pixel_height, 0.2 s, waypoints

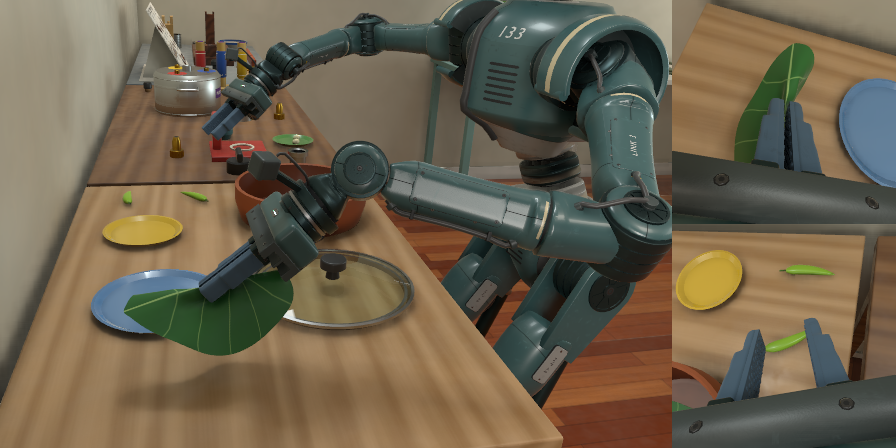R -232 329 1275, -64 63 -44, -57 0 82, 35. L -120 342 633, -76 62 -20, -25 0 97, 3. Base. Camera 466, 2 38 93, 100 -5 0

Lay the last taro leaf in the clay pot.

R213129136 L222247151500507499501 B500500500
